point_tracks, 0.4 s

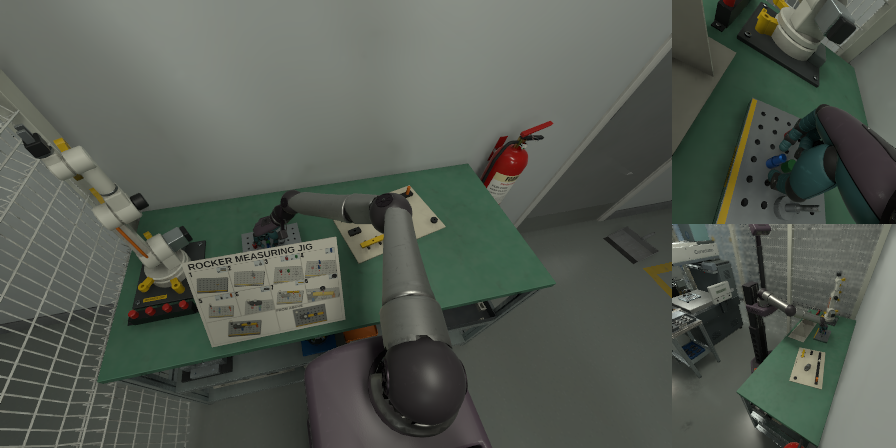R -249 77 1036, 0 64 77, -100 2 -2, 15, tips 15 26 124, 15 68 125, 6 43 74, -10 40 66, -21 39 59. Base. Head -11 53. Camera 926, 0 -60 -80
0: (260.6, 223.0, 0.944)
1: (271.9, 243.9, 1.036)
2: (262.4, 244.1, 1.036)
3: (0.015, 0.026, 0.124)
4: (0.015, 0.068, 0.125)
5: (0.006, 0.043, 0.074)
6: (-0.010, 0.040, 0.066)
7: (-0.021, 0.039, 0.059)
base: (0.000, 0.000, 0.000)
head: (-0.200, 0.920)

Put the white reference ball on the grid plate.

0: (266.4, 208.1, 0.907)
1: (277.3, 233.6, 0.993)
2: (265.9, 231.6, 0.998)
3: (0.015, 0.021, 0.124)
4: (0.015, 0.073, 0.125)
6: (-0.010, 0.041, 0.065)
